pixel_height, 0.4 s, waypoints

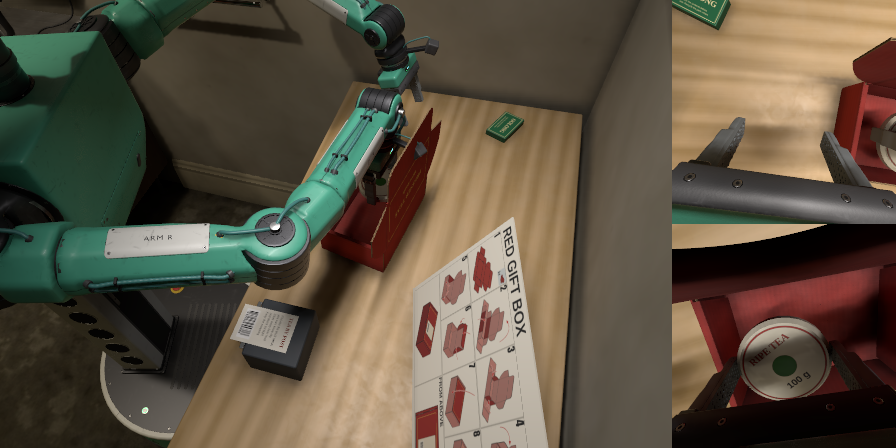R 37 808 714, 2 100 -3, -47 -2 -88, 99. L 116 754 896, 30 94 -16, -47 0 -88, 85. Base. Camera 905, -7 80 60, 100 8 0

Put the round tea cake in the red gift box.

R382203024500500500495 L410108151 B500500500
